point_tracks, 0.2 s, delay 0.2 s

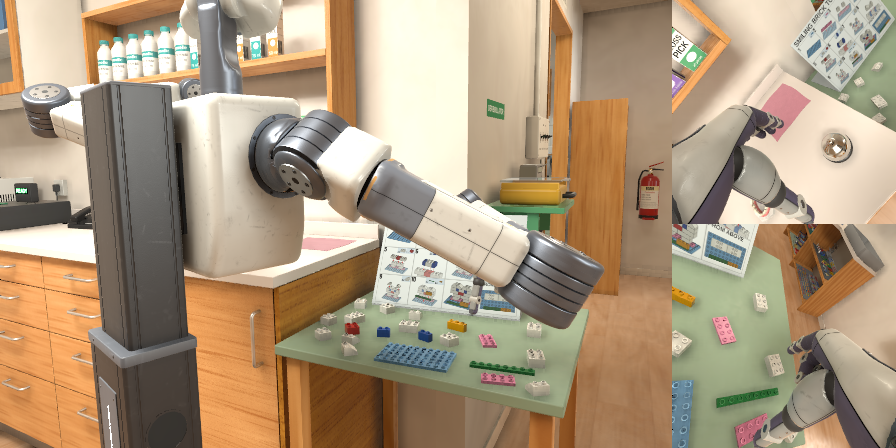R 323 162 1012, 3 99 13, 85 -9 51, 72, tips 15 -12 123, 15 105 124, 6 44 74, -10 40 66, -22 39 60. L -267 -149 1331, 3 99 14, -75 11 -65, 96, tips 15 12 123, 21 -106 124, 4 -106 125, -13 -107 122, -28 -104 102. Base. Camera 447, -3 -99 -14
0: (494.3, 244.3, 0.996)
1: (477.4, 306.2, 0.988)
2: (508.4, 298.4, 1.035)
3: (0.015, -0.012, 0.123)
4: (0.015, 0.105, 0.124)
5: (0.006, 0.044, 0.074)
6: (-0.010, 0.040, 0.066)
7: (-0.022, 0.039, 0.060)
10: (233.0, 122.1, 1.314)
11: (215.9, 168.4, 1.293)
12: (254.0, 166.8, 1.368)
13: (0.015, 0.012, 0.123)
14: (0.021, -0.106, 0.124)
15: (0.004, -0.106, 0.125)
16: (-0.013, -0.107, 0.122)
17: (-0.028, -0.104, 0.102)
base: (0.000, 0.000, 0.000)

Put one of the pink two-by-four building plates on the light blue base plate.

0: (493.7, 244.0, 0.996)
1: (476.8, 305.9, 0.989)
2: (507.8, 298.0, 1.036)
4: (0.015, 0.106, 0.124)
5: (0.006, 0.044, 0.075)
7: (-0.021, 0.039, 0.060)
10: (232.7, 122.3, 1.315)
11: (215.6, 168.6, 1.294)
12: (253.6, 167.0, 1.369)
base: (0.014, -0.042, 0.092)
